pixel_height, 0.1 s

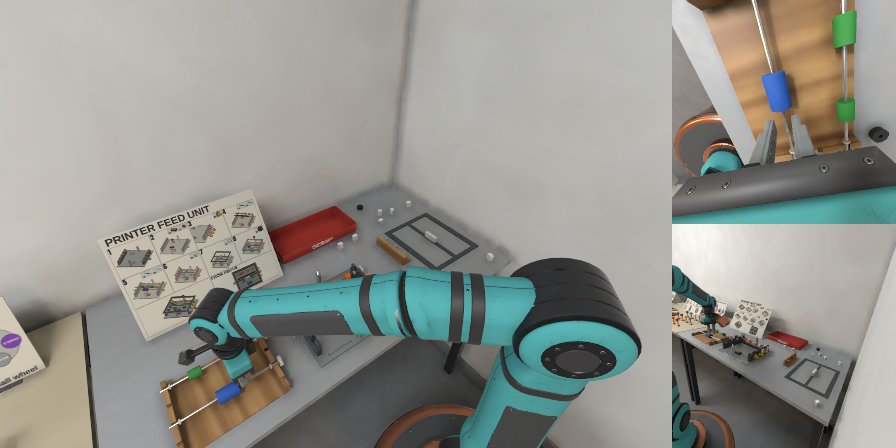R -228 734 382, 0 100 0, -57 0 82, 22. Camera 793, -1 61 79, 100 1 0

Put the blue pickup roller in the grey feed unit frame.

R242376053
